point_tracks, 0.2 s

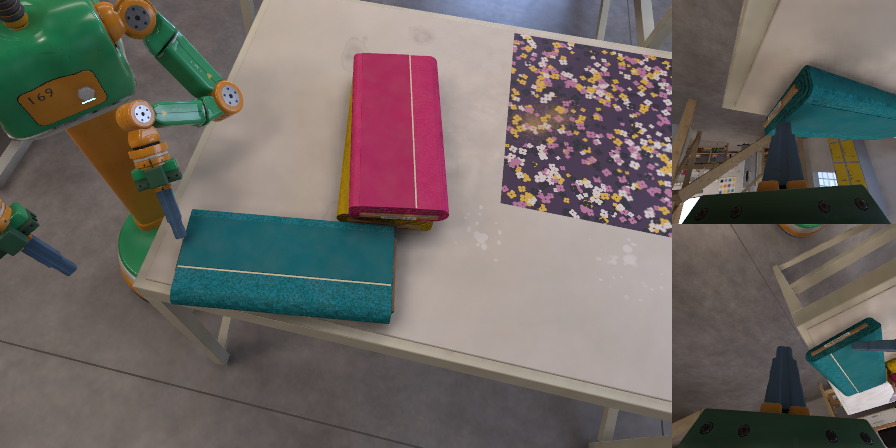R -474 76 829, 38 56 74, 71 -69 15, 0. L -306 15 920, 26 92 28, 93 -32 19, 0. Camera 1672, 1 -46 -89
0: (4.7, 228.9, 0.740)
1: (61.4, 270.3, 0.827)
2: (70.5, 262.3, 0.830)
10: (156.1, 172.1, 0.886)
11: (183.5, 229.1, 0.922)
12: (173.4, 232.4, 0.918)

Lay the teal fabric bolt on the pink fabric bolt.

0: (27.2, 238.0, 0.744)
1: (83.5, 278.5, 0.828)
2: (92.3, 270.5, 0.831)
10: (169.2, 164.2, 0.875)
11: (190.6, 223.3, 0.916)
12: (180.0, 225.6, 0.912)
